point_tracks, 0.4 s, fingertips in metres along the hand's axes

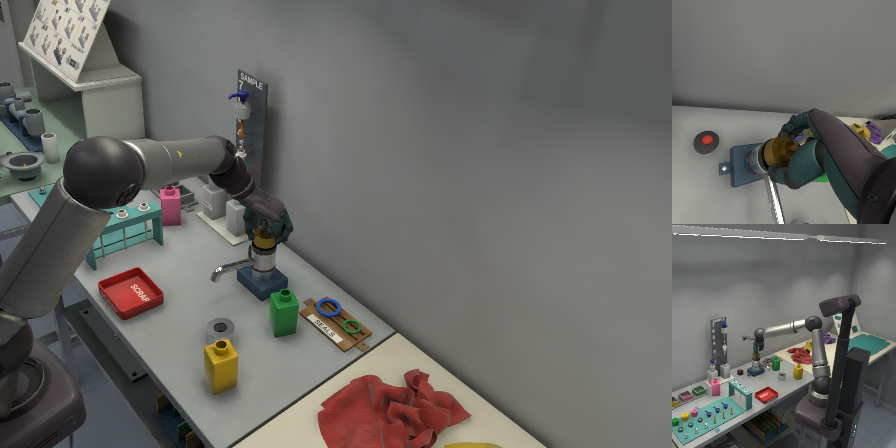R -160 27 1210, -13 82 55, 98 3 19, 44, tips 17 16 124, 23 75 125, 6 75 125, -10 40 64, -21 39 57. Base. Camera 857, 13 -82 -55
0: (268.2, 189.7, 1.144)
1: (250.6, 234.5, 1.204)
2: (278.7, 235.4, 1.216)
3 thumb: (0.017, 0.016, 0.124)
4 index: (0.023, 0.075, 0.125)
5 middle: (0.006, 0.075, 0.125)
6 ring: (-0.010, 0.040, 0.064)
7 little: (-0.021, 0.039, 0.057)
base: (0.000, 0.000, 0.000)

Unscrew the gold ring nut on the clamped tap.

0: (267.2, 189.7, 1.144)
1: (257.9, 239.9, 1.191)
2: (269.7, 230.1, 1.229)
3 thumb: (0.015, 0.031, 0.122)
4 index: (0.023, 0.066, 0.124)
5 middle: (0.006, 0.066, 0.123)
6 ring: (-0.010, 0.040, 0.059)
7 little: (-0.021, 0.039, 0.054)
